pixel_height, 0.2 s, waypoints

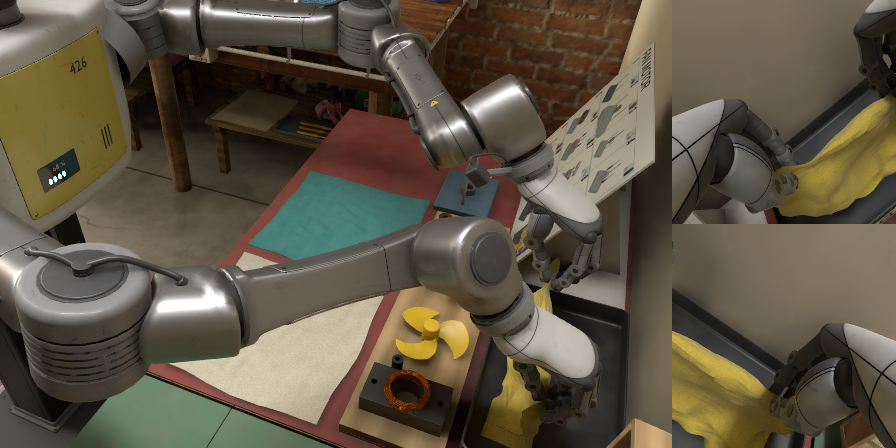R 246 587 414, 6 100 4, 93 -4 -36, 0, tips 18 46 132, 25 61 135, 6 61 135, -11 56 131. L 295 557 582, 1 100 -6, -86 4 51, 0, tips 18 -46 132, 25 -61 135, 7 -63 134, -11 -58 131. Base. Camera 677, 0 63 78, 100 -1 0

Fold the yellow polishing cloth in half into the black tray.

R543393090500498501500t501514494i498489495m500493497r500500500 L542272119500500500499t501486494i498511496m500504498r500501500 B500500500
